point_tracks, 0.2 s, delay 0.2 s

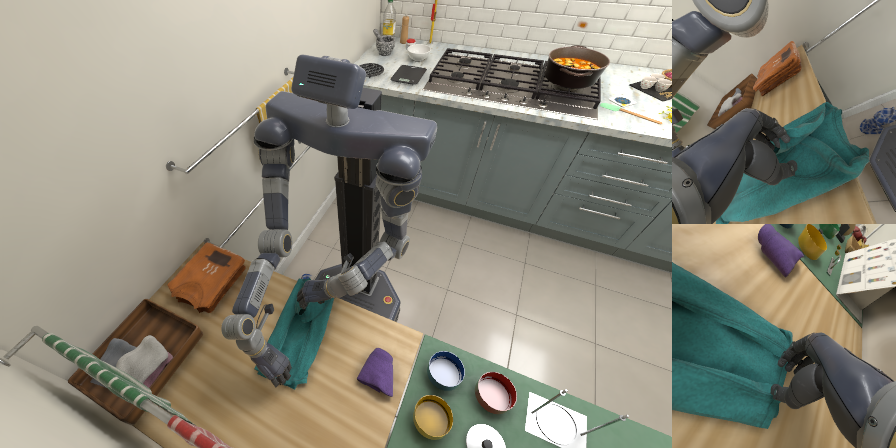R -186 450 1059, -14 63 76, 87 45 -21, 29, tips 15 25 125, 21 69 125, 4 69 126, -13 69 121, -28 72 109. L -76 261 1172, -9 64 77, 97 23 -7, 30, tips 15 -25 125, 21 -69 126, 4 -69 126, -12 -70 121, -27 -71 109. Base. Camera 1899, -6 -66 -75
0: (275.7, 354.1, 0.967)
1: (269.0, 362.7, 1.064)
2: (282.1, 371.1, 1.053)
3: (0.015, 0.025, 0.125)
4: (0.021, 0.069, 0.125)
5: (0.004, 0.069, 0.126)
6: (-0.013, 0.069, 0.121)
7: (-0.028, 0.072, 0.109)
10: (314.5, 280.7, 1.081)
11: (319.9, 300.0, 1.171)
12: (306.1, 296.6, 1.174)
13: (0.015, -0.025, 0.125)
14: (0.021, -0.069, 0.126)
15: (0.004, -0.069, 0.126)
16: (-0.012, -0.070, 0.121)
17: (-0.027, -0.071, 0.109)
base: (0.000, 0.000, 0.000)

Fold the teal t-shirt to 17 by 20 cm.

0: (272.6, 350.5, 0.956)
1: (268.4, 360.3, 1.054)
2: (281.4, 368.7, 1.041)
4: (0.021, 0.068, 0.125)
10: (302.2, 274.6, 1.094)
11: (313.1, 294.7, 1.179)
12: (299.6, 291.9, 1.189)
13: (0.015, -0.024, 0.125)
14: (0.021, -0.068, 0.126)
17: (-0.027, -0.072, 0.109)
